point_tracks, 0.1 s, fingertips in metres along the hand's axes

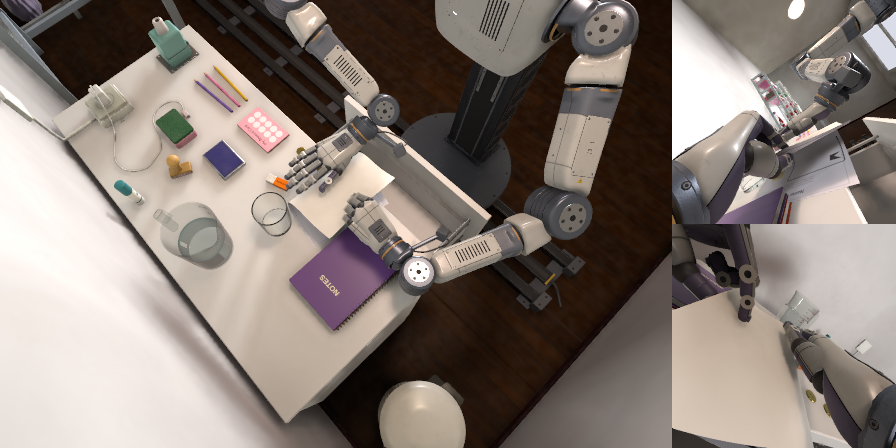R -27 -102 1015, -33 58 74, -75 31 -58, 29, tips 55 104 74, 27 141 100, 5 154 102, -17 145 97, -40 122 85. L 44 -51 935, -41 -39 82, 48 68 56, 0, tips 15 -40 124, 16 -54 124, 7 -44 67, -10 -42 59, -21 -41 53. Base. Camera 1714, -7 -35 -93
0: (340.6, 146.4, 0.926)
1: (331.3, 179.0, 1.029)
2: (316.2, 184.0, 1.001)
3 thumb: (0.055, 0.104, 0.074)
4 index: (0.027, 0.141, 0.100)
5 middle: (0.005, 0.154, 0.102)
6 ring: (-0.017, 0.145, 0.097)
7 little: (-0.040, 0.122, 0.085)
10: (381.3, 221.0, 0.836)
11: (356.5, 203.7, 0.940)
12: (352.6, 197.5, 0.929)
13 thumb: (0.015, -0.040, 0.124)
14 index: (0.016, -0.054, 0.124)
15 middle: (0.007, -0.044, 0.067)
16 ring: (-0.010, -0.042, 0.059)
17 little: (-0.021, -0.041, 0.053)
base: (0.000, 0.000, 0.000)

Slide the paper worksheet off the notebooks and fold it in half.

0: (340.7, 146.5, 0.926)
1: (331.3, 179.1, 1.029)
2: (316.1, 184.0, 1.001)
4 index: (0.026, 0.144, 0.097)
10: (380.6, 221.8, 0.836)
11: (355.9, 204.5, 0.941)
12: (352.0, 198.3, 0.930)
13 thumb: (0.016, -0.042, 0.123)
14 index: (0.017, -0.052, 0.124)
15 middle: (0.006, -0.044, 0.067)
16 ring: (-0.011, -0.042, 0.060)
